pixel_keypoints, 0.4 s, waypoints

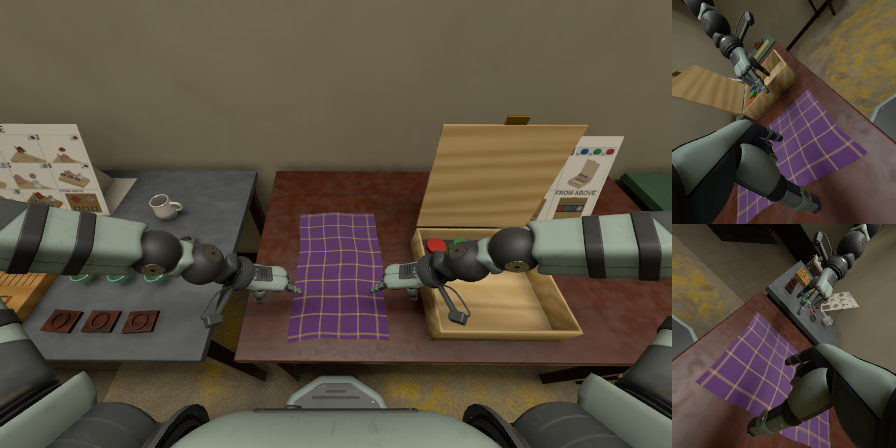R 132 162 578, 0 60 80, -98 -17 13, 56, tips 13 -7 104, 13 87 105, 5 37 63, -8 34 55. L -131 167 575, 1 60 80, -98 18 -12, 56, tips 13 7 104, 13 -87 104, 5 -36 62, -8 -33 55. Base. Head 0 53. Camera 1492, 0 -60 -80

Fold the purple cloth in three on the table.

R552612542553643538532636532t500519500i500483501m500500500r500500500 L449616542447645538467639532t500480500i500517501m500500500r500500500 B500500500 E501500
